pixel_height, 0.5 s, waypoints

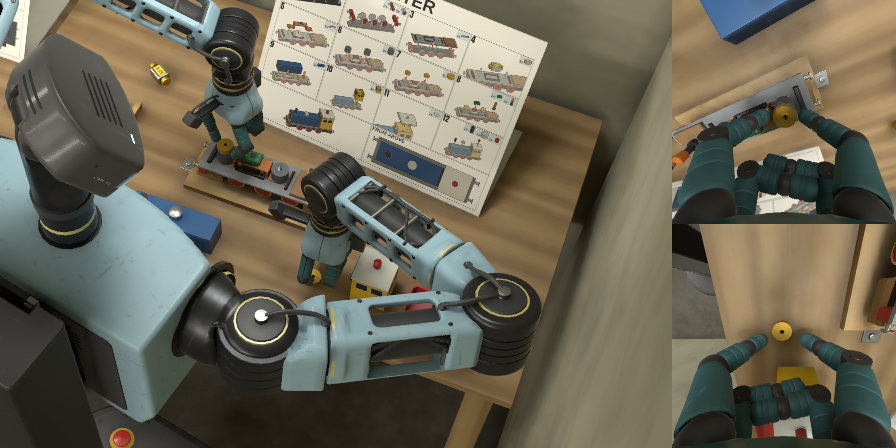R 67 1417 824, 0 100 0, 36 0 93, 32, tips 19 -24 131, 19 24 131, -19 -19 81, -19 12 105. L -77 1367 1024, 0 100 0, -70 0 71, 28, tips 19 22 131, 19 -22 131, -19 19 81, -19 -12 105. Base. Camera 1459, 5 84 54, 100 -6 0

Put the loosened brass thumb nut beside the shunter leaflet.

R325268042500500500501i500501500m500498504r500509487 L236142101500610499501t500500500i500500500m500501504r500491487 B500500500
